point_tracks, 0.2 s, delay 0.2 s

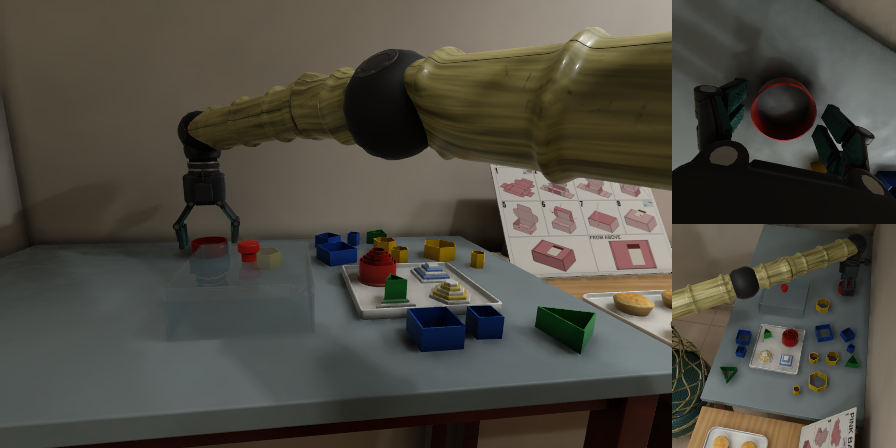R -278 37 775, 0 98 21, 97 -5 25, 92. Camera 233, 1 -98 -21
0: (204.3, 185.4, 0.750)
1: (181.1, 241.7, 0.761)
2: (235.1, 238.4, 0.789)

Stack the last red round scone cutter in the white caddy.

0: (204.6, 185.2, 0.749)
1: (186.8, 241.2, 0.763)
2: (230.2, 238.5, 0.786)
